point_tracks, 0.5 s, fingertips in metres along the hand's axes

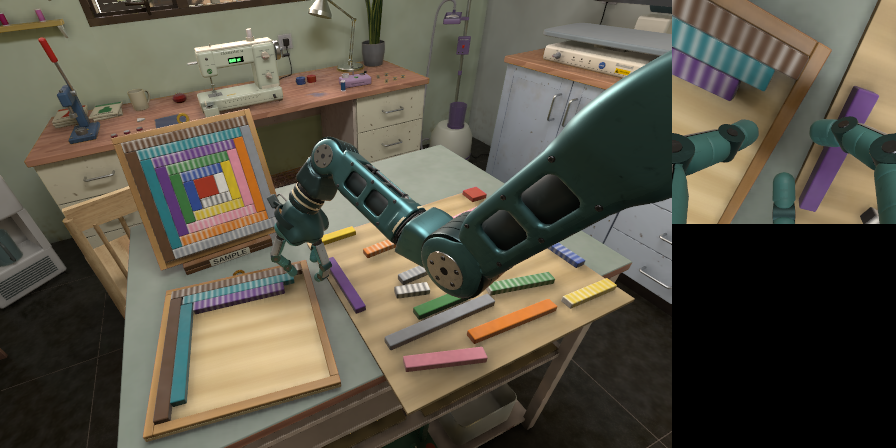R -56 87 738, 6 79 61, 98 -17 13, 46, tips 0 -31 153, 27 16 152, -27 16 152. Base. Camera 583, -7 -80 -60
0: (300.4, 218.9, 0.664)
1: (291.2, 268.9, 0.734)
2: (323.1, 262.8, 0.742)
3 thumb: (0.000, -0.031, 0.153)
4 index: (0.027, 0.016, 0.152)
5 middle: (-0.027, 0.016, 0.152)
base: (0.000, 0.000, 0.000)

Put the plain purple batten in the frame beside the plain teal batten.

0: (339.7, 213.7, 0.671)
1: (328.6, 266.6, 0.733)
2: (357.7, 256.3, 0.752)
5 middle: (-0.027, 0.015, 0.152)
